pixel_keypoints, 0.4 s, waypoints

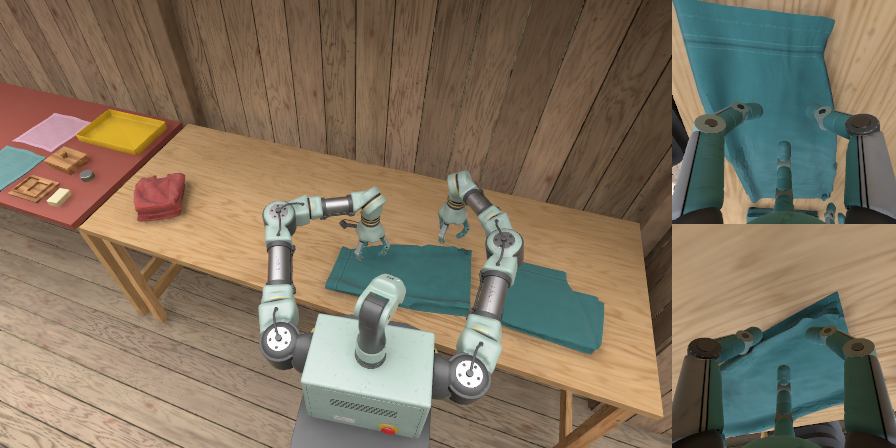R 398 35 1500, 3 67 74, 35 69 -64, 57, tips 0 -37 147, 32 18 147, -31 18 147. L 115 93 1448, 4 68 73, -28 -70 66, 56, tips 0 36 147, 31 -18 147, -31 -18 147. Base. Camera 1226, -3 -67 -74

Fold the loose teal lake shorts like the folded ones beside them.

R608479500595503500612526499t500496500i504502500m496502500 L543518480535540482549565481t500504500i505498500m496497500 B500500500
